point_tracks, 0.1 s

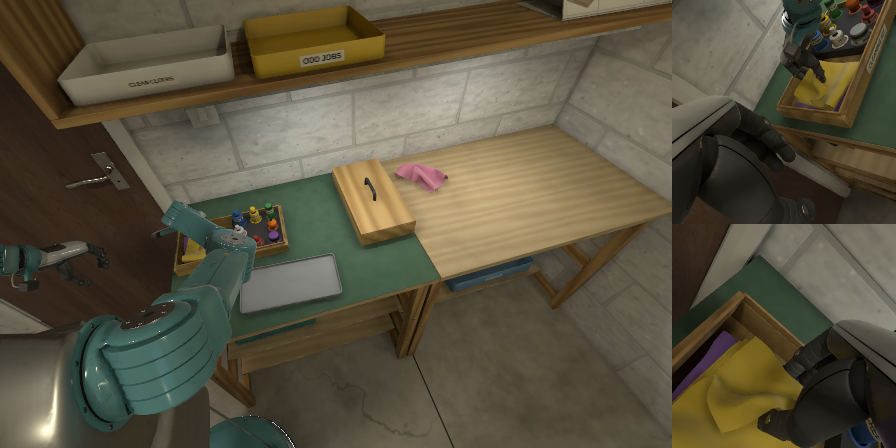R -442 46 1025, 6 70 71, -19 -69 70, 14, tips 15 32 125, 21 61 126, 4 61 125. L -621 126 781, 6 66 75, -31 73 -61, 38, tips 15 -20 124, 21 -74 125, 4 -73 125. Base. Camera 1609, -6 -66 -75
0: (189.6, 210.6, 0.939)
1: (203.5, 240.2, 1.013)
2: (204.6, 232.9, 1.036)
3: (0.015, 0.032, 0.125)
4: (0.021, 0.061, 0.126)
5: (0.004, 0.061, 0.125)
10: (58.8, 243.7, 0.691)
11: (84.3, 281.7, 0.763)
12: (102.3, 263.1, 0.799)
13: (0.015, -0.020, 0.124)
14: (0.021, -0.074, 0.125)
15: (0.004, -0.073, 0.125)
base: (0.000, 0.000, 0.000)

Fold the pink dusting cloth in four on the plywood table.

0: (189.0, 210.9, 0.938)
1: (203.2, 240.6, 1.012)
2: (204.3, 232.0, 1.039)
3: (0.015, 0.027, 0.125)
4: (0.021, 0.066, 0.126)
5: (0.004, 0.066, 0.125)
10: (58.7, 243.7, 0.691)
11: (84.2, 281.7, 0.763)
12: (102.3, 263.0, 0.799)
